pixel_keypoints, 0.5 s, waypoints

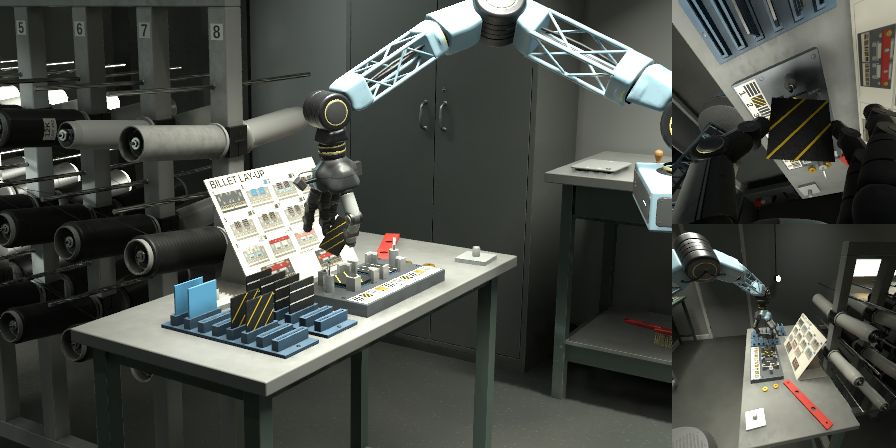R 14 21 2142, 12 95 30, -50 -20 84, 80, tips 0 -30 177, 30 107 170, 0 73 181, -30 107 170. Base. Camera 1509, 0 -98 -22

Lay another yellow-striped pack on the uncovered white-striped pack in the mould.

R533423550521504550532492545t500518495i500501499m500487502r500501500 B500500500
